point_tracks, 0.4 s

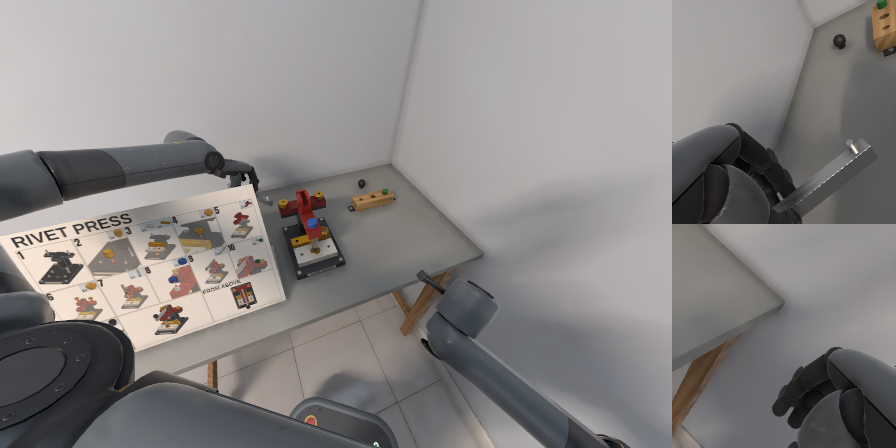R 303 216 562, 1 67 74, 86 -38 34, 34, tips 17 22 123, 26 72 125, 6 72 124, -13 40 67. L -282 -101 721, 0 69 72, -50 62 -60, 6, tips 18 -38 121, 25 -60 124, 6 -60 123, -14 -43 57. Base. Head 14 46. Camera 1334, 0 -69 -72
0: (477.8, 287.0, 0.473)
1: (448.4, 314.7, 0.553)
2: (463.0, 303.8, 0.571)
3: (0.017, 0.022, 0.123)
4: (0.026, 0.072, 0.125)
5: (0.006, 0.072, 0.124)
6: (-0.013, 0.040, 0.067)
10: (235.3, 157.9, 0.634)
11: (244.3, 193.7, 0.713)
12: (250.2, 189.4, 0.729)
13: (0.018, -0.038, 0.121)
14: (0.025, -0.060, 0.124)
15: (0.006, -0.060, 0.123)
16: (-0.014, -0.043, 0.057)
base: (0.000, 0.000, 0.000)
head: (0.242, 0.805)

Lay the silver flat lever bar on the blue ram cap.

0: (478.1, 287.2, 0.473)
1: (448.5, 314.9, 0.552)
2: (463.2, 303.9, 0.570)
6: (-0.013, 0.040, 0.066)
10: (235.3, 142.0, 0.579)
11: (245.5, 182.1, 0.660)
12: (250.9, 178.9, 0.671)
13: (0.021, -0.066, 0.107)
14: (0.024, -0.043, 0.116)
15: (0.006, -0.045, 0.116)
16: (-0.013, -0.043, 0.057)
